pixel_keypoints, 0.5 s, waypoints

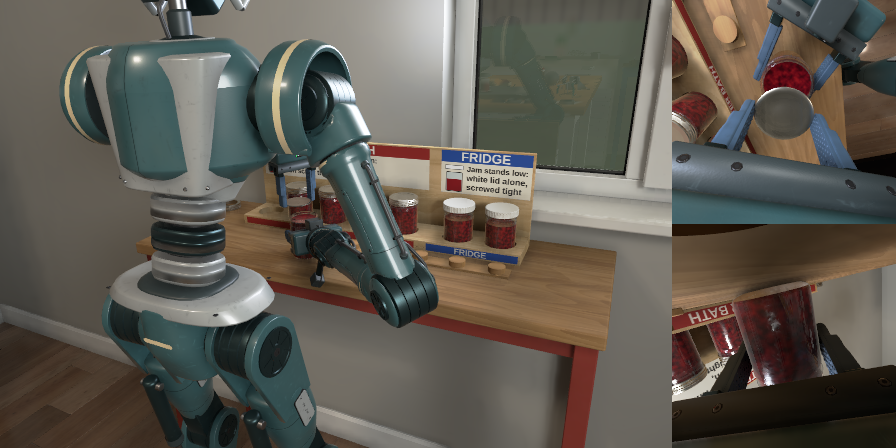R -75 19 1281, -33 -15 93, -94 17 -30, 68. L -90 -60 1262, 5 93 36, -83 24 -51, 64. Base. Camera 531, -5 -93 -36

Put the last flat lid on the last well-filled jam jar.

R483524500483506498452515501 L463401492452482494481472491 B500500500
